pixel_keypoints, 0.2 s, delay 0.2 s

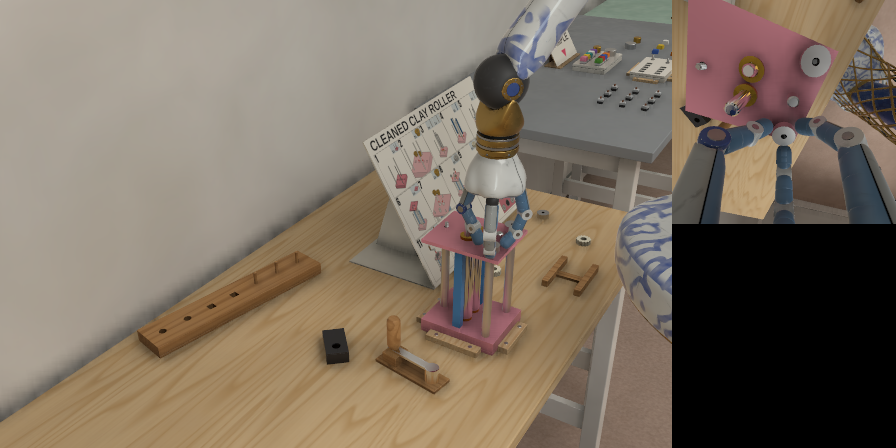R 236 27 1135, 5 87 48, 70 31 -64, 29, tips 0 -22 146, 20 11 146, -19 11 146. Base. Camera 785, -5 -87 -48

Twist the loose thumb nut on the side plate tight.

R658420501645523493661530509t500509497i488493495m512493495
